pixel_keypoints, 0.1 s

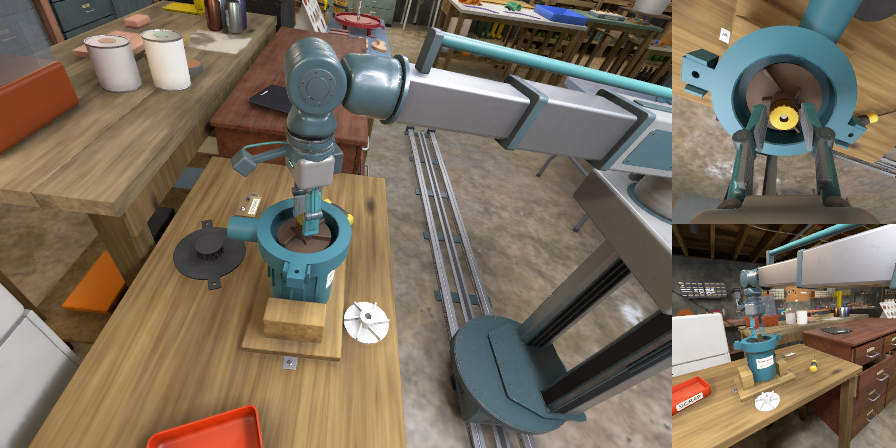R -51 -11 543, -11 72 68, -39 -66 64, 36. Base. Camera 607, 11 -72 -69

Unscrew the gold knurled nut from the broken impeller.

R473396500475506500463473500
